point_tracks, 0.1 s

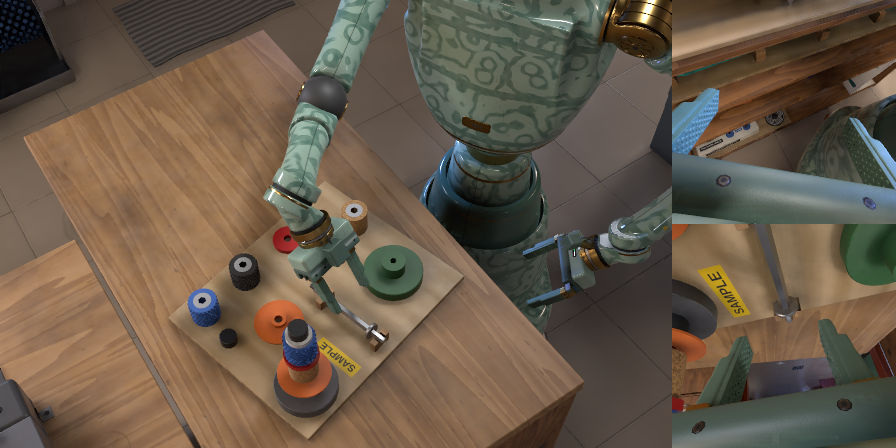R 21 116 1439, 43 78 45, 67 -61 42, 60. L 396 108 1717, -75 37 54, 6 -78 63, 110. Base. Camera 2196, -4 -60 -80
0: (316.1, 236.7, 1.385)
1: (331.4, 307.3, 1.422)
2: (362.9, 276.8, 1.456)
10: (586.0, 255.6, 1.652)
11: (529.1, 251.0, 1.758)
12: (534.3, 303.7, 1.676)
base: (0.000, 0.000, 0.000)

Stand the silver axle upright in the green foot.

0: (322.2, 248.2, 1.400)
1: (342.2, 312.8, 1.443)
2: (363.4, 292.0, 1.466)
10: (585.9, 255.8, 1.653)
11: (529.0, 251.1, 1.758)
12: (534.2, 303.8, 1.677)
